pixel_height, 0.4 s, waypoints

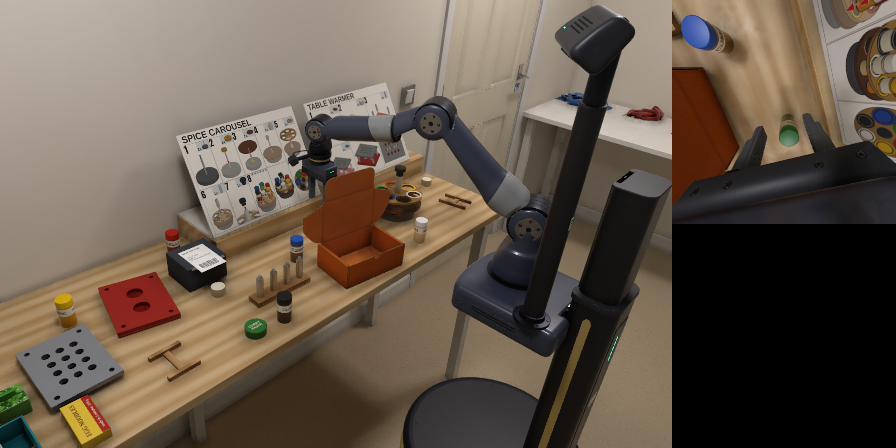R -17 775 1480, 1 100 -1, -67 1 74, 54. Base. Camera 902, 2 50 86, 100 -5 0

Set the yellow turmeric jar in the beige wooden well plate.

R318197126500500500500 B511614502
